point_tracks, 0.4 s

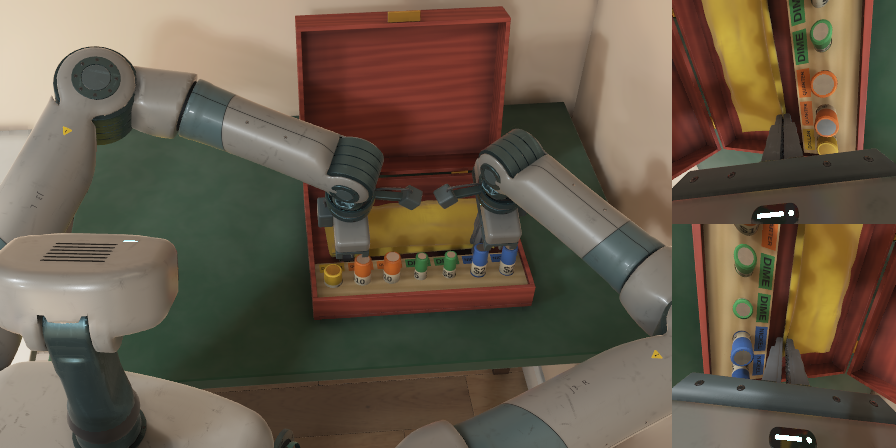R 227 31 1435, -3 44 90, -7 -90 44, 7. L 16 43 1422, -2 44 90, 8 90 -44, 2. Base. Camera 1044, 0 -72 -70
0: (492.4, 208.5, 1.328)
1: (479.9, 250.6, 1.430)
2: (477.4, 235.2, 1.441)
10: (347.7, 216.2, 1.314)
11: (345.6, 256.8, 1.417)
12: (344.5, 244.1, 1.426)
base: (0.000, 0.000, 0.000)

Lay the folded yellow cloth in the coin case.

0: (493.0, 208.3, 1.327)
1: (480.8, 252.5, 1.427)
2: (477.7, 233.1, 1.442)
10: (347.8, 216.0, 1.314)
11: (345.9, 260.0, 1.415)
12: (344.2, 240.3, 1.430)
